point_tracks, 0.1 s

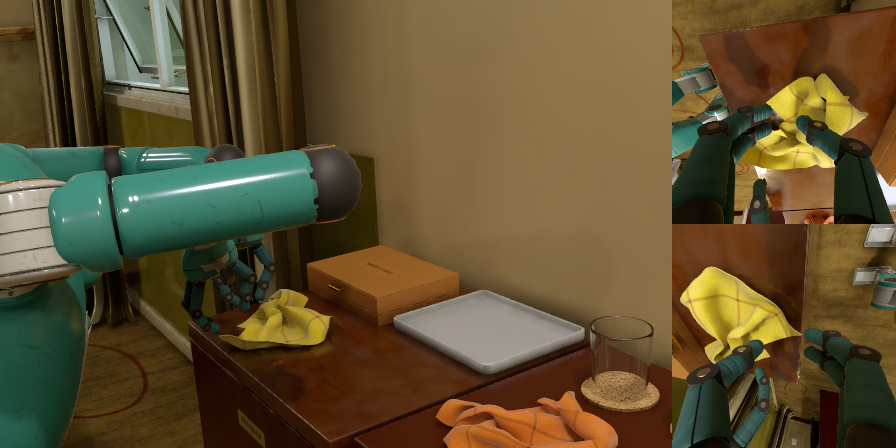R -177 145 1247, 17 82 54, -80 43 -41, 44, tips 0 -31 145, 12 30 147, -12 30 147. L -158 127 1363, 14 98 14, 93 -18 33, 26, tips 0 22 145, 12 -21 147, -12 -21 147. Base. Camera 520, -7 -96 -26
0: (206.7, 252.7, 1.182)
1: (243.0, 302.5, 1.260)
2: (208.8, 321.6, 1.234)
3: (0.000, -0.031, 0.145)
4: (0.012, 0.030, 0.147)
5: (-0.012, 0.030, 0.147)
10: (235.7, 228.1, 1.346)
11: (258.7, 291.4, 1.371)
12: (233.8, 296.9, 1.356)
13: (0.000, 0.022, 0.145)
14: (0.012, -0.021, 0.147)
15: (-0.012, -0.021, 0.147)
base: (0.000, 0.000, 0.000)

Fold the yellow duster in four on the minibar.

0: (207.1, 255.8, 1.185)
1: (243.4, 305.2, 1.263)
2: (209.2, 324.3, 1.237)
10: (235.8, 228.9, 1.346)
11: (258.7, 292.2, 1.371)
12: (234.1, 297.6, 1.356)
13: (0.000, 0.022, 0.146)
14: (0.012, -0.021, 0.146)
15: (-0.012, -0.021, 0.146)
